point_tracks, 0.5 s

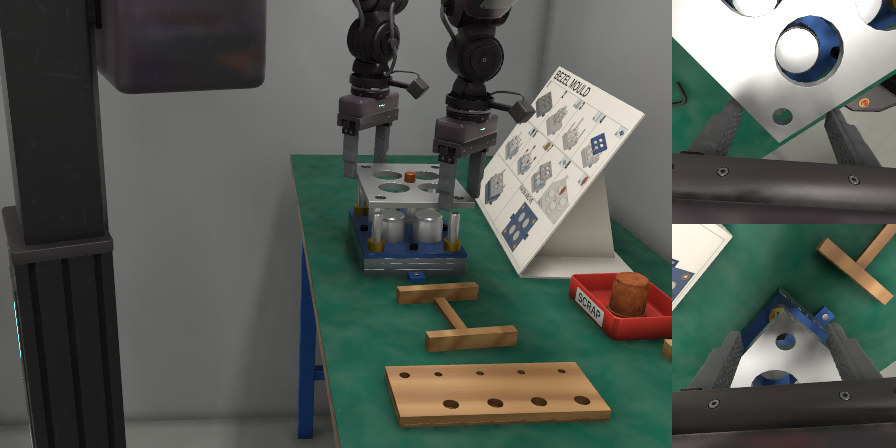R 187 -43 1133, -4 94 35, -61 25 -75, 75. L 50 -100 1268, -5 93 37, -61 26 -75, 75. Base. Camera 488, 4 -93 -36
0: (467.1, 116.4, 1.092)
1: (473.7, 187.9, 1.169)
2: (443.0, 201.9, 1.098)
10: (369.0, 93.6, 1.224)
11: (347.5, 170.0, 1.232)
12: (380.3, 158.4, 1.303)
base: (0.000, 0.000, 0.000)

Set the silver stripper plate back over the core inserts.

0: (461.3, 111.1, 1.101)
1: (464.3, 181.8, 1.179)
2: (435.9, 194.6, 1.112)
10: (372.3, 90.6, 1.220)
11: (355.0, 167.5, 1.227)
12: (385.5, 156.8, 1.294)
base: (0.000, 0.001, 0.001)
